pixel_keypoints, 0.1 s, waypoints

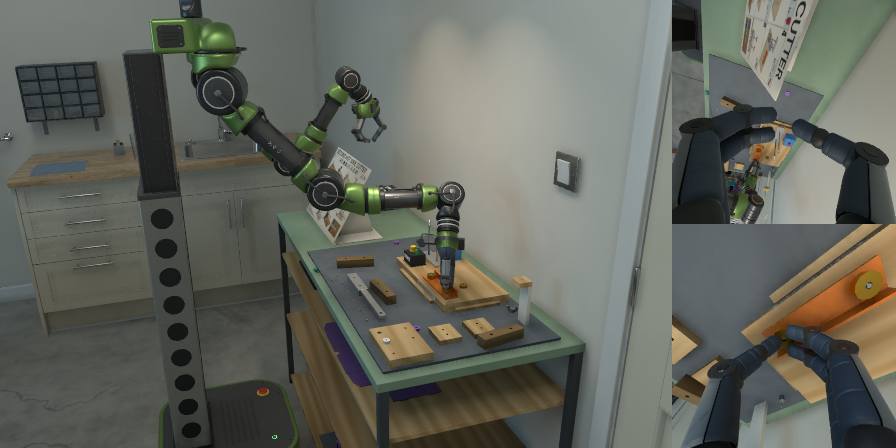R 307 162 1612, 4 94 33, 24 -33 91, 5, tips 0 -12 145, 12 11 146, -12 10 145. L 121 -288 2041, 9 97 23, 86 -20 47, 15, tips 0 16 130, 12 -15 131, -12 -16 130. Base. Camera 778, -3 -94 -34

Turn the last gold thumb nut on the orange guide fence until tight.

R610526500606588503609586496t500515493i500490496m500492497 L530325499538376501528378498t500500500i500499500m500500500 B500500500
